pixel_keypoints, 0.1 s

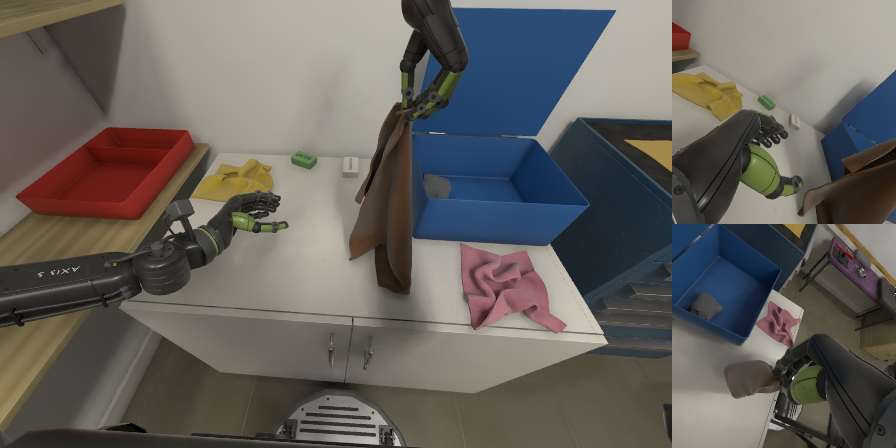R 113 -184 391, -28 58 77, 93 36 6, 0, tips 13 46 122, 26 54 125, 4 58 126, -12 51 122, -28 52 110. L -123 -25 532, 88 -3 48, 35 71 -61, 59, tips 15 -10 124, 21 -84 126, 4 -84 126, -13 -84 122, -28 -87 109. Base. Head 3 49. Camera 574, 0 -66 -75

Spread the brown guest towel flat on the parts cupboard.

R614197555562326543574332543t506527485i494484492m501489495r500500500l500500500 L384493523450510512441469518t500501500i500500500m500500500r500499500l500501500 B500500500 E500500
